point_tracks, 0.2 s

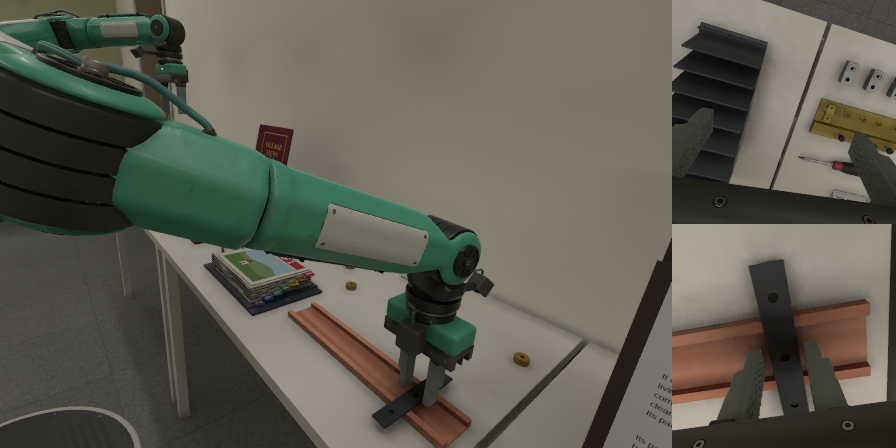R 116 228 501, -6 95 31, 63 28 -73, 32. L -484 -343 1058, -6 95 31, -71 -26 66, 110. Base. Camera 395, 6 -95 -31
0: (429.1, 310.7, 0.464)
1: (402.8, 374.0, 0.520)
2: (432.3, 396.7, 0.482)
10: (169.2, 64.0, 1.021)
11: (164.0, 106.9, 1.101)
12: (181.8, 108.9, 1.015)
base: (0.000, 0.000, 0.000)

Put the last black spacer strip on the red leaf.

0: (428.5, 315.2, 0.465)
1: (402.4, 377.8, 0.522)
2: (431.8, 400.7, 0.484)
10: (169.1, 64.1, 1.021)
11: (164.0, 106.9, 1.101)
12: (181.8, 109.0, 1.015)
